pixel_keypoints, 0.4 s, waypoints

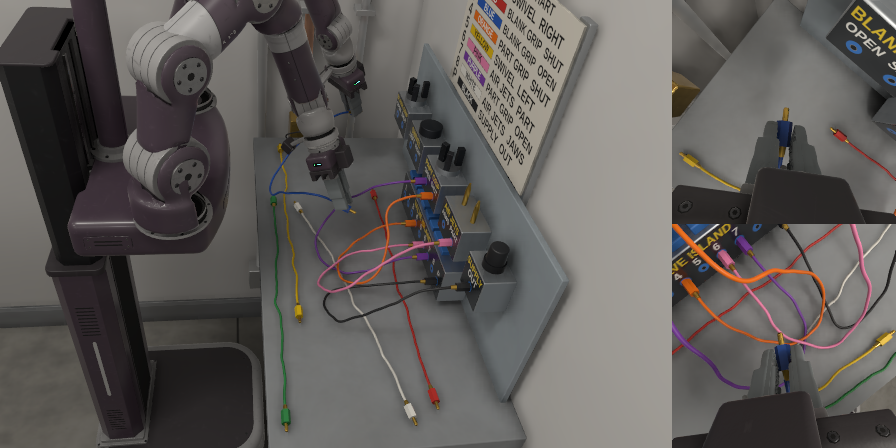R 13 -47 1173, 29 85 44, -35 53 -78, 15. L 43 -285 1411, 21 57 79, 59 57 -57, 15. Base. Camera 888, 9 -75 -65

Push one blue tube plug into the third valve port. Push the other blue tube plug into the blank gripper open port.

R491365566517426564518434574 L515261511535322503533316499
